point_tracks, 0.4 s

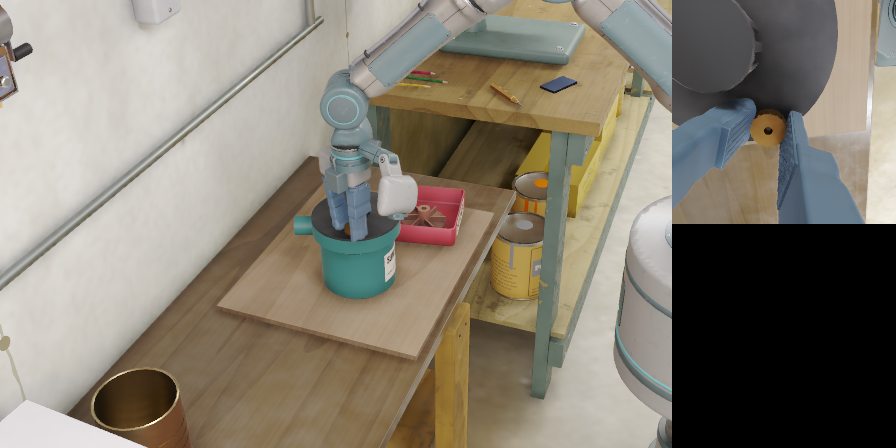R 35 12 1511, 8 83 55, 66 37 -66, 25. Base. Camera 1017, -6 -83 -55
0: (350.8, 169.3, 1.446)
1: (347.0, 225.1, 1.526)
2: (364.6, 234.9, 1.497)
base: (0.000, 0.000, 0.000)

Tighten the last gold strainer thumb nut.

0: (344.5, 170.7, 1.444)
1: (350.7, 228.1, 1.518)
2: (348.3, 234.6, 1.502)
